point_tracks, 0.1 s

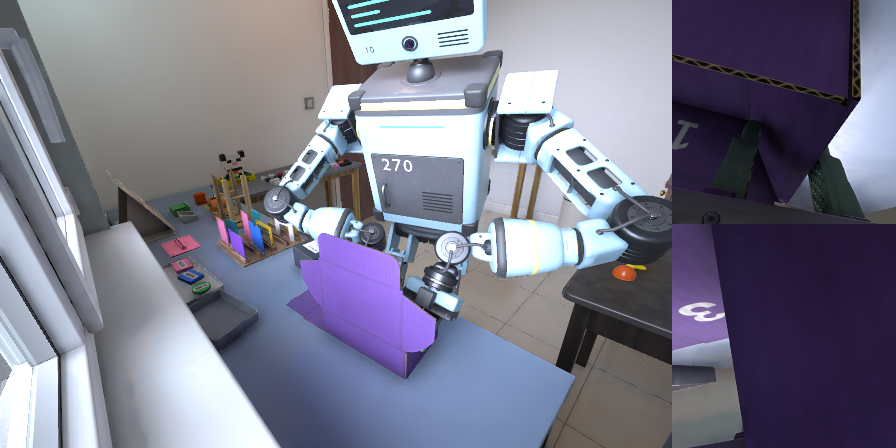R -1 206 770, -50 80 -35, 76 20 -62, 2. L 165 243 648, -37 93 5, 71 32 -62, 36. Base. Camera 552, -7 -91 -41
0: (357.2, 264.6, 0.812)
1: (331.3, 303.3, 0.777)
2: (338.0, 306.6, 0.763)
10: (435.2, 286.0, 0.642)
11: (425.0, 345.6, 0.631)
12: (401.9, 331.0, 0.666)
base: (0.000, 0.000, 0.000)

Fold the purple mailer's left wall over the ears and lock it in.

0: (357.5, 269.6, 0.821)
1: (331.5, 307.6, 0.784)
2: (337.5, 310.7, 0.771)
10: (430.6, 292.7, 0.654)
11: (423.6, 352.2, 0.637)
12: (403.6, 341.6, 0.666)
